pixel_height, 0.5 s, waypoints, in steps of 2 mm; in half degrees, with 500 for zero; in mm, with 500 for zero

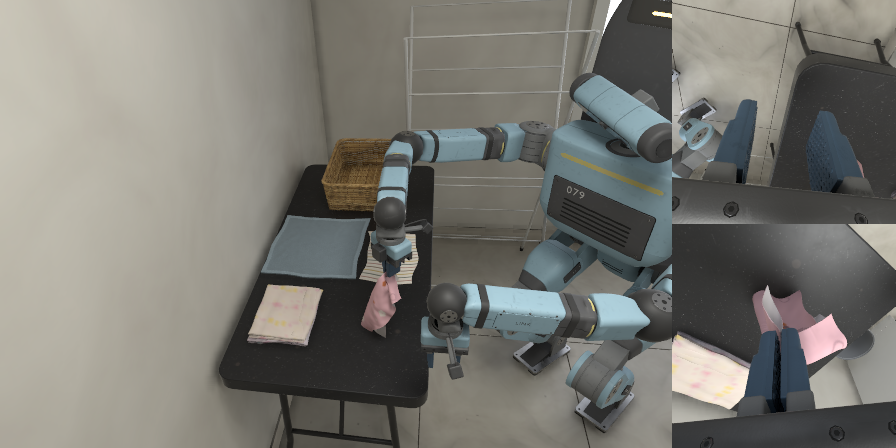R 67 825 894, 0 100 0, 58 0 -81, 2. L 154 872 651, 0 100 0, -99 0 17, 41. Camera 1783, -5 60 80, 100 9 0

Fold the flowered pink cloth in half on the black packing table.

R391270498500460500501 L442357456
